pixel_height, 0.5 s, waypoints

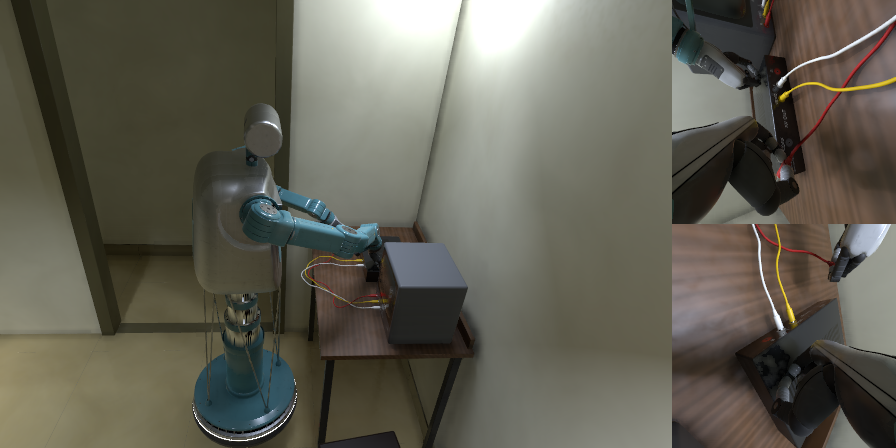R 286 1088 1466, 52 81 -28, -9 38 92, 0, tips 17 39 106, 20 48 107, 7 45 63. L 133 1079 1681, 33 75 57, -81 -8 58, 1, tips 18 -35 106, 18 -57 108, 6 -45 63. Base. Camera 1149, 4 51 86, 100 -8 0

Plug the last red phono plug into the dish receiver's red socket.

R380270052498500500501t503516491i502489492m500500500 L348246075509540509499t501493497i501507496m500500500 B500500500
